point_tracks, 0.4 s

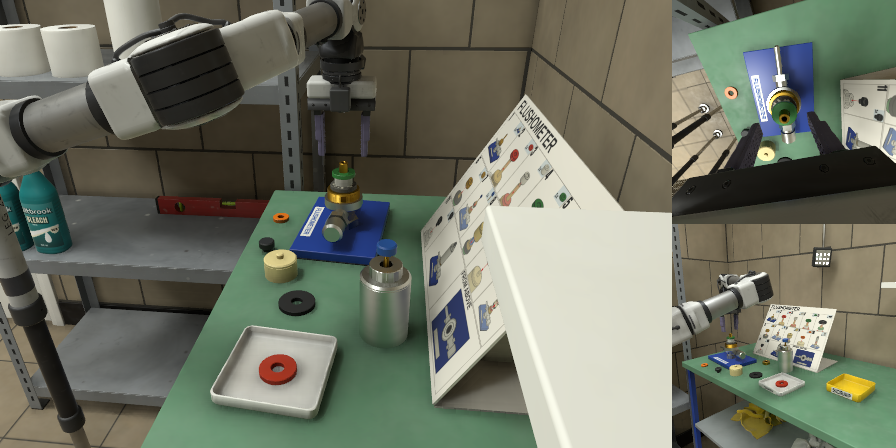R 12 -133 902, 2 88 48, 99 3 -10, 63. Base. Camera 477, -1 -88 -47
0: (341.0, 77.7, 0.845)
1: (318.5, 146.8, 0.906)
2: (365.9, 147.6, 0.898)
base: (0.000, 0.000, 0.000)

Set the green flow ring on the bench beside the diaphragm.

0: (341.0, 88.7, 0.853)
1: (318.8, 156.4, 0.915)
2: (365.7, 157.2, 0.906)
